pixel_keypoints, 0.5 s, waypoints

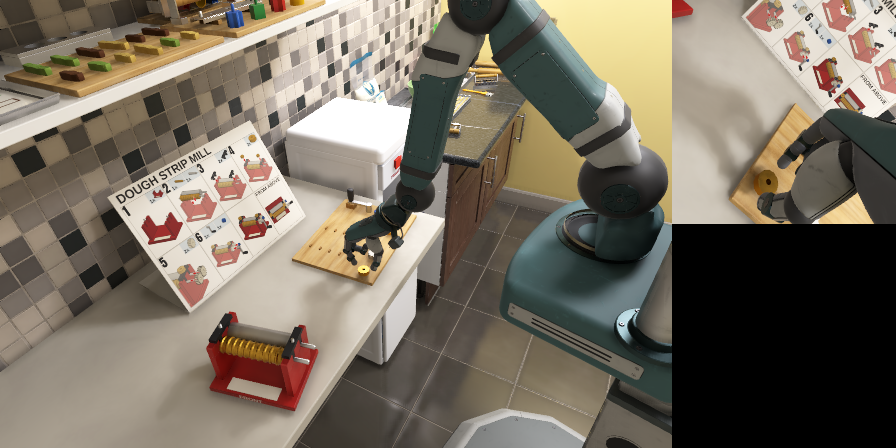R 64 89 1025, 9 80 60, -89 -21 41, 19, tips 15 23 124, 15 71 125, 6 43 74. Base. Camera 1585, -8 -80 -59

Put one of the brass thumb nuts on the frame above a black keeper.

R524504511533568512521563509t500502500i500498500m500500500 B500500500
